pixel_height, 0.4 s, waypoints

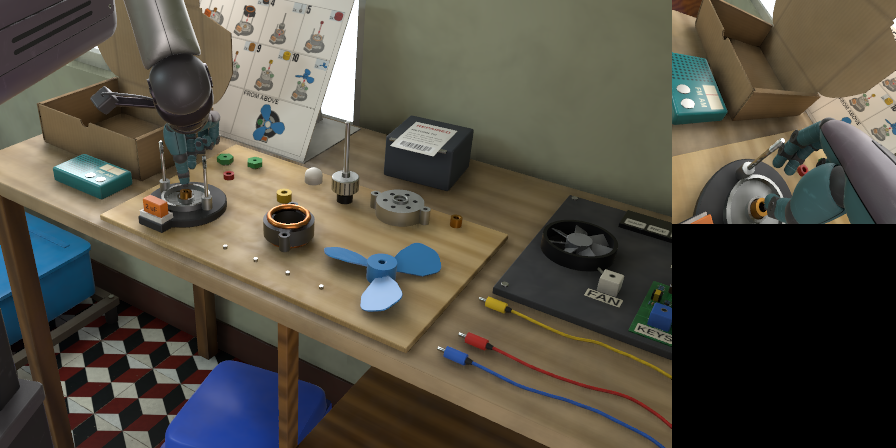R -215 518 1018, -2 99 14, -12 -14 98, 28, tips 15 26 125, 24 68 126, 6 68 125, -10 40 66, -21 39 60. Base. Camera 583, 2 51 86, 100 -3 0

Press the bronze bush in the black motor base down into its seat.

R185181043500500500499t500499500i500500500m500500500l500500500 B500500500
